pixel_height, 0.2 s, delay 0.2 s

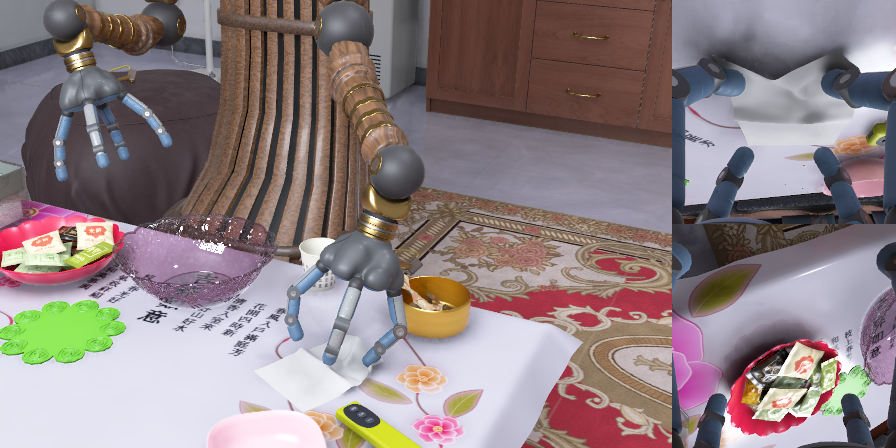R -440 630 1725, 31 91 -25, 5 -28 -96, 195, tips 0 -110 179, 109 0 179, 0 109 179, -109 0 179. L 5 744 1207, -32 91 -25, 94 28 -18, 96, tips 0 57 178, 58 -1 178, 0 -59 178, -59 0 178. Camera 778, 0 41 91, 100 -1 0

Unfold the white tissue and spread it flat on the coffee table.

R113155148500500500500 L333345033500500500525t500519501i517502501m500490500r491500500
